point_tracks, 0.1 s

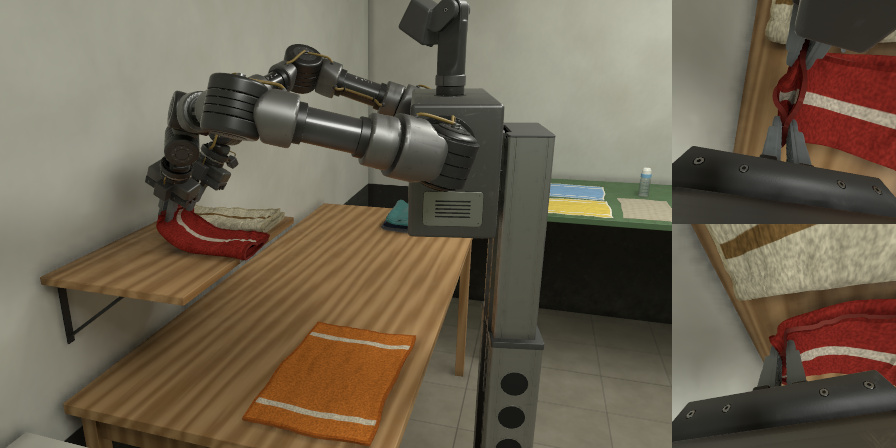R -364 -49 1418, -50 84 19, 84 53 -13, 8. L -393 -23 1338, -34 70 63, 84 53 -13, 8. Base. Camera 765, -2 -95 -31
0: (209.1, 160.9, 1.395)
1: (182.0, 200.2, 1.420)
2: (191.2, 206.2, 1.416)
10: (173.9, 174.1, 1.263)
11: (170.0, 216.4, 1.336)
12: (160.3, 209.9, 1.340)
base: (0.000, 0.000, 0.000)

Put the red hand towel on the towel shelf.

0: (203.2, 165.9, 1.405)
1: (176.8, 205.1, 1.429)
2: (185.0, 210.4, 1.426)
10: (167.5, 179.1, 1.272)
11: (163.2, 220.3, 1.345)
12: (154.7, 214.6, 1.349)
